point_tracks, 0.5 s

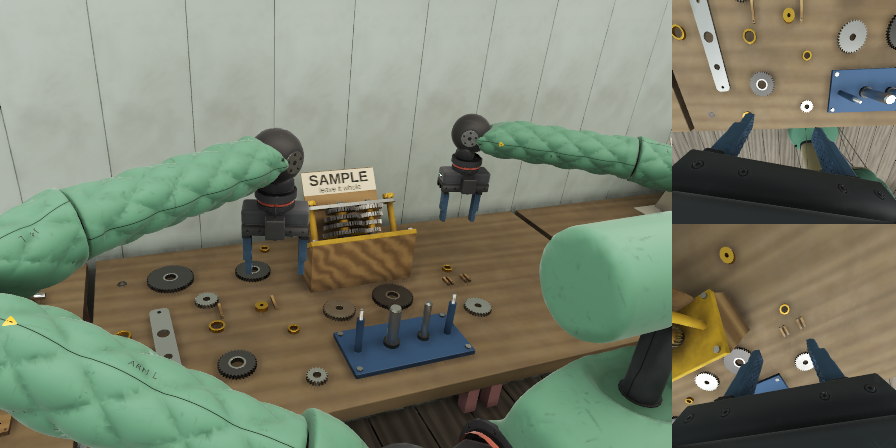R 295 -20 1342, -5 89 46, 99 0 11, 62. L -108 75 977, -6 88 47, 100 2 9, 80. Base. Camera 768, 6 -88 -47
0: (464.1, 168.8, 1.287)
1: (439.9, 214.7, 1.338)
2: (472.5, 214.7, 1.347)
10: (274.7, 204.3, 0.921)
11: (302.3, 265.5, 0.982)
12: (245.4, 264.8, 0.973)
base: (0.000, 0.000, 0.000)

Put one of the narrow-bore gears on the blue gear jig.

0: (457.7, 202.7, 1.358)
1: (437.9, 243.3, 1.417)
2: (462.9, 246.3, 1.411)
10: (311.1, 261.6, 0.954)
11: (329.1, 322.3, 1.000)
12: (289.1, 312.3, 1.020)
